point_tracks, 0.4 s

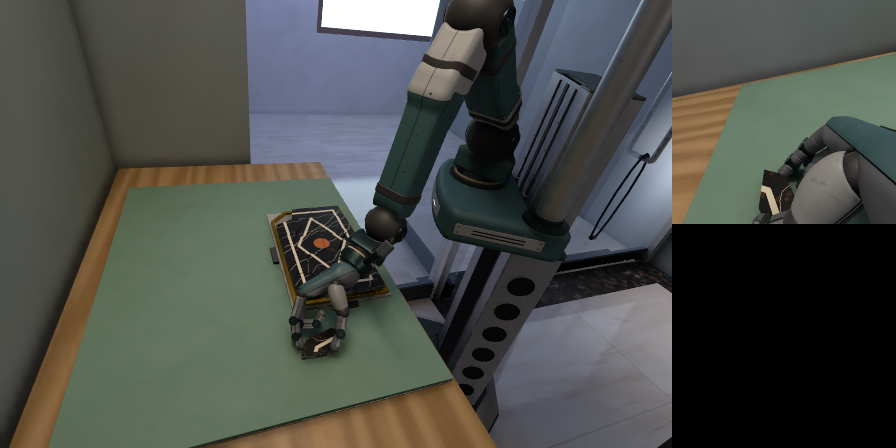R -31 194 577, -4 96 -27, -100 -2 6, 25, tips 15 18 124, 15 74 125, 6 43 74. Base. Camera 515, 11 -82 -56
0: (319.8, 268.3, 0.609)
1: (329.9, 341.7, 0.575)
2: (302.3, 340.6, 0.578)
3: (0.015, 0.018, 0.124)
4: (0.015, 0.074, 0.125)
5: (0.006, 0.043, 0.074)
base: (0.000, 0.000, 0.000)

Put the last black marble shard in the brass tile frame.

0: (319.8, 268.3, 0.609)
1: (324.8, 341.5, 0.576)
2: (307.3, 340.8, 0.578)
3: (0.016, 0.026, 0.124)
4: (0.016, 0.066, 0.124)
5: (0.006, 0.043, 0.071)
